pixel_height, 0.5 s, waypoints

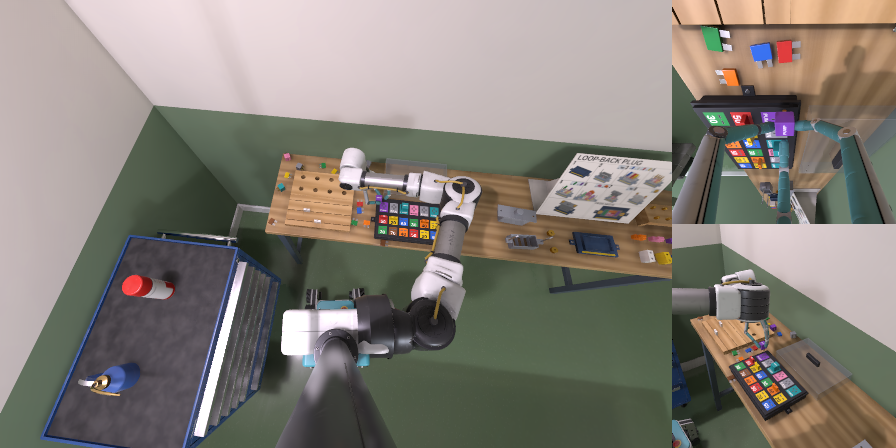R 201 998 506, 49 87 -6, 54 -25 81, 27, tips 0 -20 199, 19 12 200, -15 9 199. Base. Camera 1082, 0 93 36, 100 0 0

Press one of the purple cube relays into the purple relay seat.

R388201085500500505485t500503499i496495499m500500500
